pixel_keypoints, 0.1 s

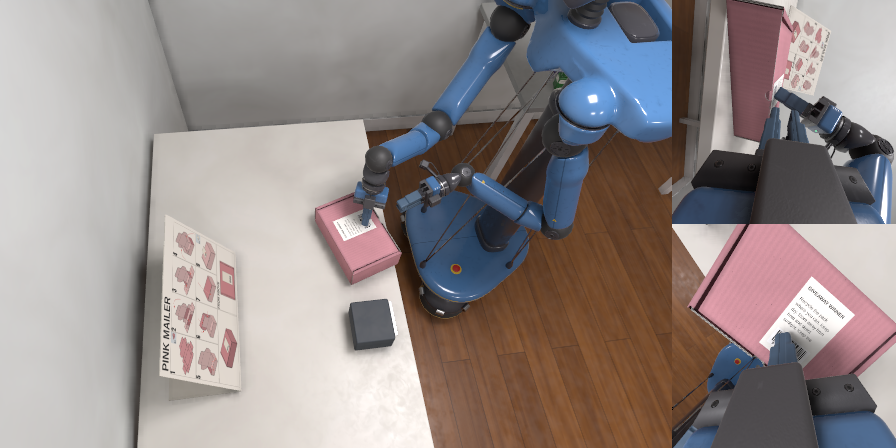R 91 -12 1521, -13 76 64, -97 -22 7, 0. L 204 -57 1530, -89 44 -15, -7 -44 -90, 14. Base. Camera 2180, 5 -50 -87

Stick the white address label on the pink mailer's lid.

R535447502533496502523493503 L597446500565467500564475500 B500500500
